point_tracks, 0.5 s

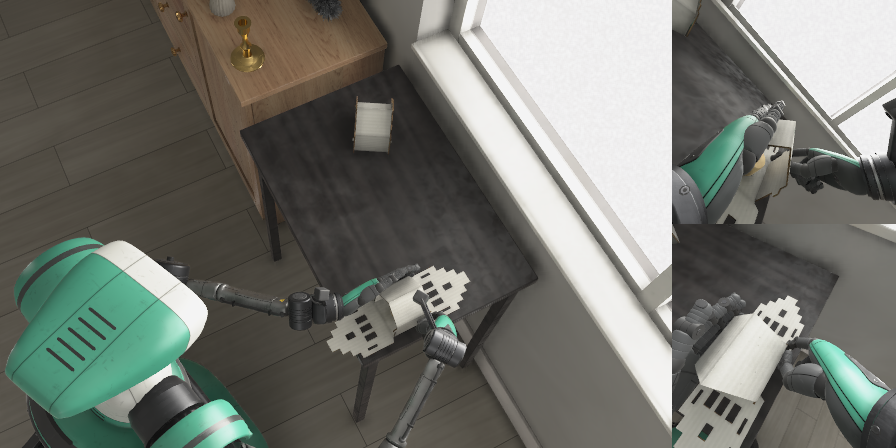R 169 236 1675, -54 26 80, 74 -31 60, 0, tips 32 78 95, 29 111 120, 5 40 64, -10 38 59, -22 37 55. L 146 184 1644, 88 46 -7, -45 79 -43, 30, tips 55 -104 74, 27 -143 97, 4 -154 102, -18 -145 97, -40 -123 84. Base. Camera 2450, 2 -42 -91
0: (450.4, 324.2, 1.579)
1: (410.5, 334.5, 1.669)
2: (416.9, 330.8, 1.681)
3: (0.032, 0.078, 0.095)
4: (0.029, 0.111, 0.120)
5: (0.005, 0.040, 0.064)
6: (-0.010, 0.038, 0.059)
7: (-0.022, 0.037, 0.055)
10: (353.9, 283.5, 1.652)
11: (399.4, 320.1, 1.633)
12: (409.0, 300.5, 1.654)
13: (0.055, -0.104, 0.074)
14: (0.027, -0.143, 0.097)
15: (0.004, -0.154, 0.102)
16: (-0.018, -0.145, 0.097)
17: (-0.040, -0.123, 0.084)
base: (0.000, 0.000, 0.000)

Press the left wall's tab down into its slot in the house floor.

0: (450.1, 324.5, 1.587)
1: (409.7, 335.4, 1.675)
2: (415.9, 331.9, 1.688)
3: (0.033, 0.077, 0.096)
4: (0.024, 0.110, 0.121)
10: (348.3, 276.4, 1.651)
11: (391.6, 315.5, 1.634)
12: (402.5, 296.4, 1.653)
14: (0.027, -0.143, 0.098)
17: (-0.040, -0.122, 0.086)
